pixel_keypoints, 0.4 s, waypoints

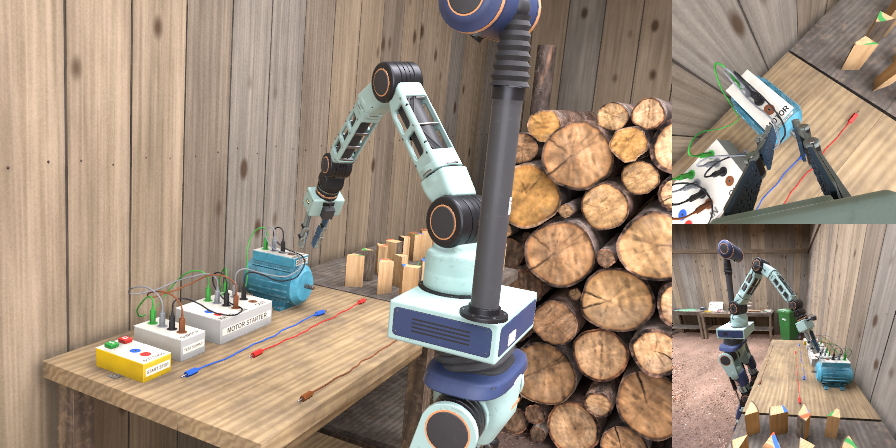R -78 49 1998, -29 74 61, 90 -2 44, 31. Base. Camera 646, 6 -98 -19

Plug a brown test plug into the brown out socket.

R503484504490543486507543482 B500500500
